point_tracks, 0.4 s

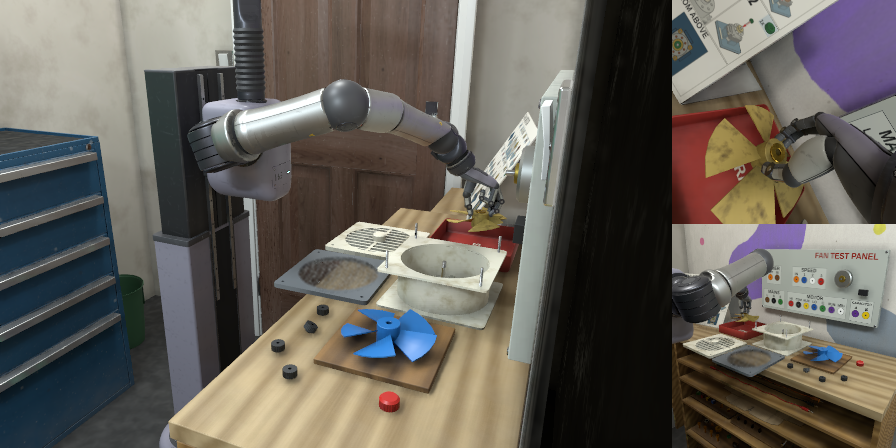R 335 -29 1203, 3 94 33, 100 -3 -3, 31, tips 14 17 104, 20 60 105, 6 60 105, -9 36 47. Base. Camera 463, 0 -94 -33
0: (483.1, 159.2, 1.164)
1: (469.0, 210.6, 1.204)
2: (491.0, 210.1, 1.202)
3: (0.014, 0.017, 0.104)
4: (0.020, 0.060, 0.105)
5: (0.006, 0.060, 0.105)
6: (-0.009, 0.036, 0.047)
base: (0.000, 0.000, 0.000)

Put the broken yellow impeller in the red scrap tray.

0: (481.5, 167.0, 1.169)
1: (470.9, 217.8, 1.209)
2: (486.3, 217.4, 1.208)
3: (0.016, 0.037, 0.098)
4: (0.019, 0.049, 0.103)
5: (0.005, 0.051, 0.102)
